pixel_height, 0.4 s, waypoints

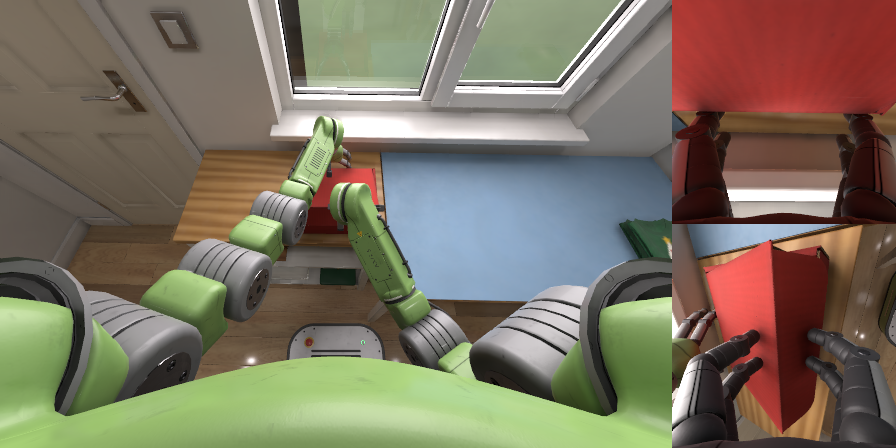R 32 640 388, 0 88 47, -1 47 -88, 53, tips 18 -34 147, 18 35 147, -18 34 147, -18 -34 147. L -24 707 637, 0 91 41, -100 -1 1, 126, tips 19 75 146, 18 -74 146, -18 -74 146, -18 74 147. Base. Head 0 62. Camera 778, 0 88 47, 100 0 0

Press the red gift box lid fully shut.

R346207134502500500498t500501499i500499500m500499500r500500500 L329161071i500500500m500500500r500500499 B500500500
